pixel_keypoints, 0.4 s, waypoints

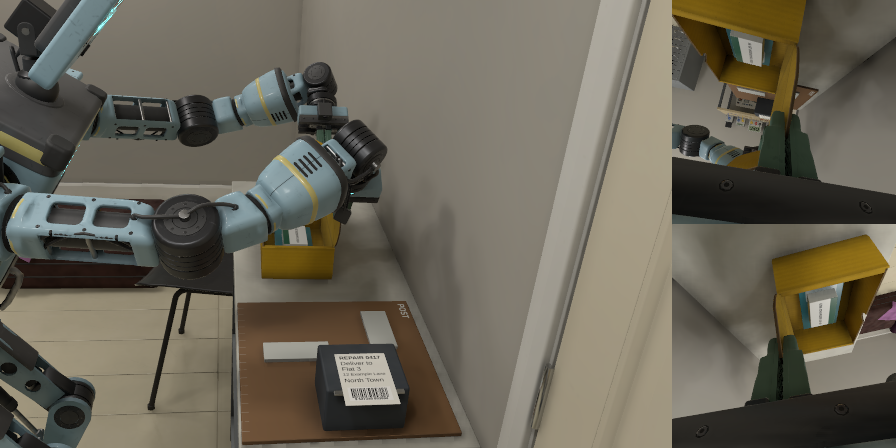R 8 -24 1324, -14 47 87, -99 -3 -14, 2. L -24 -152 1573, 6 88 -48, 99 1 15, 2. Base. Camera 717, 8 -90 -43

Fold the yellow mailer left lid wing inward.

R491424500500479498491476502 L465333491485397498479397496 B500500500
